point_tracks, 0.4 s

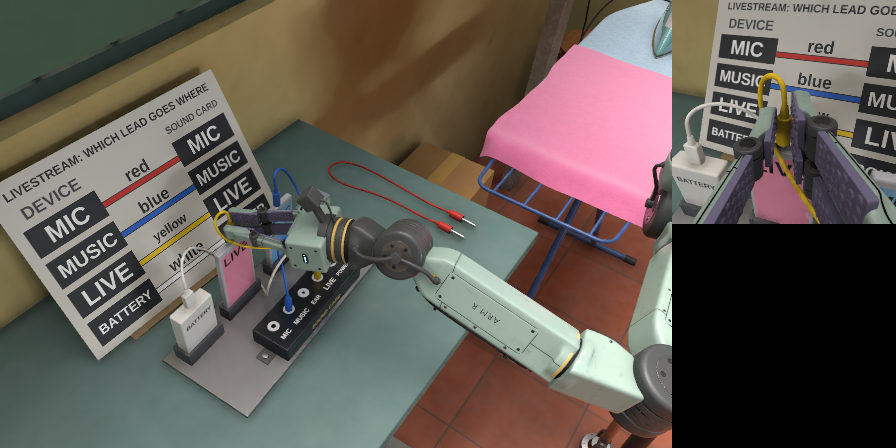R -141 5 873, -94 -11 33, 32 -66 68, 11. Base. Camera 810, 1 -71 -71
0: (314.7, 236.2, 0.833)
1: (233.9, 233.5, 0.863)
2: (242.9, 219.4, 0.883)
base: (0.000, 0.000, 0.000)

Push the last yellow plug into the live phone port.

0: (313.8, 242.3, 0.842)
1: (236.1, 238.5, 0.877)
2: (241.9, 229.3, 0.891)
